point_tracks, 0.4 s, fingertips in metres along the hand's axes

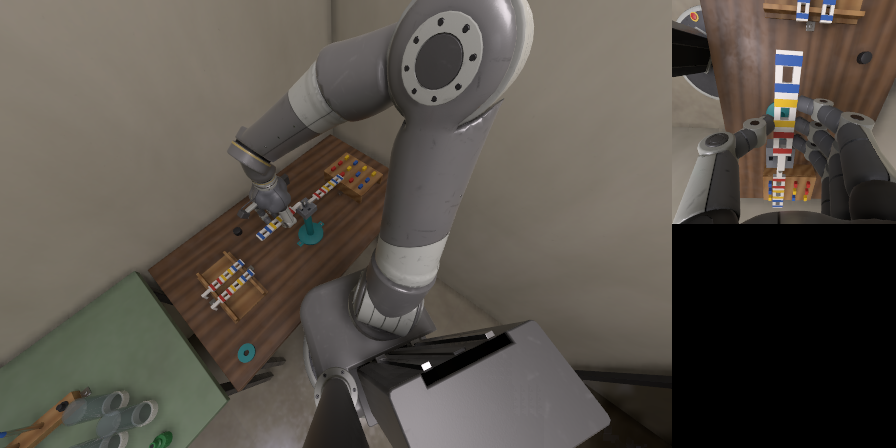R -180 -18 719, -2 49 87, -75 -58 31, 22, tips 0 -23 175, 30 23 178, 0 22 178, -30 22 178. Base. Camera 868, 0 -50 -86
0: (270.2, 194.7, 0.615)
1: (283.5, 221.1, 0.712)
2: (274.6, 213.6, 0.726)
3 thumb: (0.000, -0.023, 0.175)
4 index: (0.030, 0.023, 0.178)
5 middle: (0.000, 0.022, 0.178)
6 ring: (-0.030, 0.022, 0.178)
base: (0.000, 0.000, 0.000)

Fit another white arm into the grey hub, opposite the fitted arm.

0: (272.5, 196.9, 0.622)
1: (283.2, 221.4, 0.722)
2: (277.3, 216.5, 0.730)
3 thumb: (0.000, -0.005, 0.168)
4 index: (0.030, 0.013, 0.175)
5 middle: (0.000, 0.013, 0.175)
6 ring: (-0.030, 0.012, 0.175)
